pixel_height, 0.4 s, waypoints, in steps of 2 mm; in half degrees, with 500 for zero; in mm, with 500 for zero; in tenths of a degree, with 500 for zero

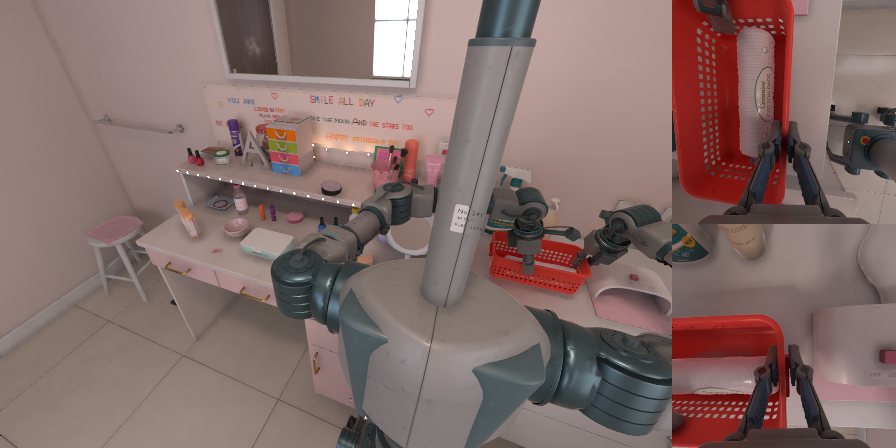R 682 616 644, 9 93 36, 92 6 -38, 11. L 516 603 622, 32 95 1, -37 14 -92, 6. Base. Camera 1507, -2 58 82, 100 3 0

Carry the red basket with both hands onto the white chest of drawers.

R577269433499500500489 L524272440501499500494 B500499500
